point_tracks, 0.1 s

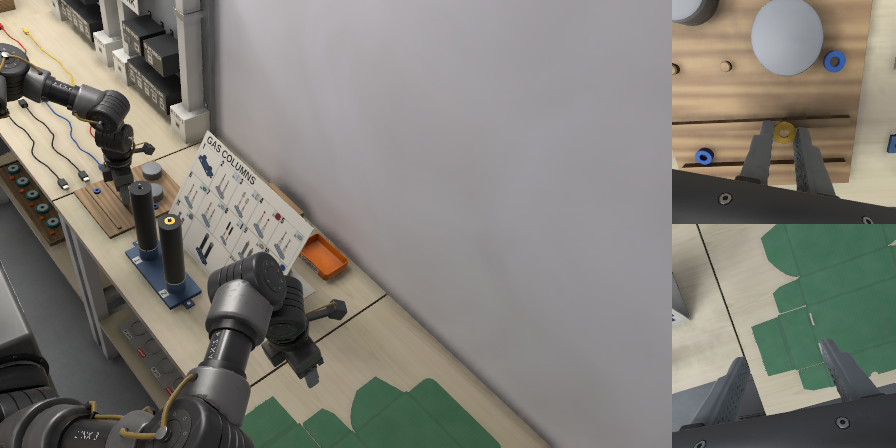R -63 240 1049, 9 57 82, 58 63 -51, 70. L -576 -75 1659, -13 69 72, 43 69 -58, 20. Camera 1255, 13 -69 -72
0: (287.8, 332.4, 0.951)
1: (284.2, 343.0, 1.072)
2: (313.0, 382.0, 1.026)
10: (118.0, 162.0, 1.573)
11: (125.4, 200.3, 1.647)
12: (122.1, 190.5, 1.671)

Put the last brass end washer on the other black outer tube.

0: (287.8, 332.7, 0.951)
1: (284.2, 343.3, 1.071)
2: (313.0, 382.3, 1.026)
10: (117.6, 152.4, 1.533)
11: (124.3, 189.6, 1.613)
12: (122.6, 184.5, 1.625)
